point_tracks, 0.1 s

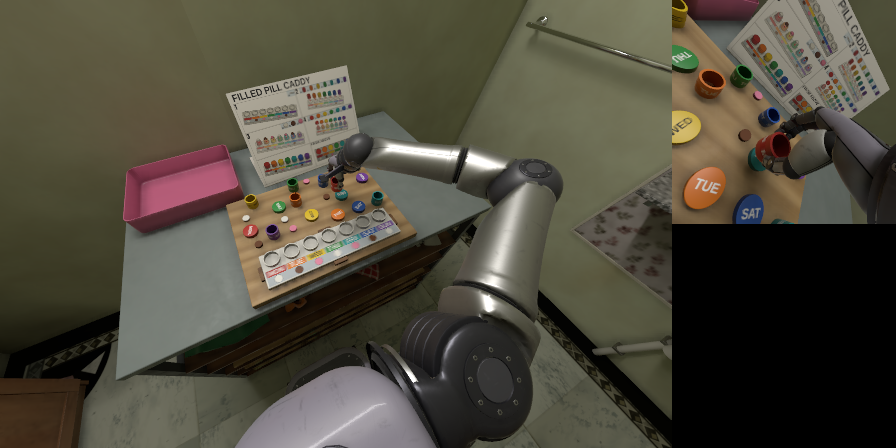R 2 -128 677, 0 57 82, -38 -76 53, 29, tips 13 17 104, 20 59 105, 5 59 105, -8 34 50. Base. Head -26 55. Camera 590, 0 -57 -82
0: (335.9, 146.9, 0.578)
1: (338.9, 186.1, 0.664)
2: (332.7, 175.3, 0.690)
3: (0.013, 0.017, 0.104)
4: (0.020, 0.059, 0.105)
5: (0.005, 0.059, 0.105)
6: (-0.008, 0.034, 0.050)
base: (0.000, 0.000, 0.000)
head: (-0.456, 0.960)

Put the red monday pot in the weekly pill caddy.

0: (318.0, 156.3, 0.535)
1: (323.1, 195.0, 0.625)
2: (318.0, 187.1, 0.642)
3: (0.014, 0.031, 0.101)
4: (0.019, 0.051, 0.104)
5: (0.005, 0.052, 0.103)
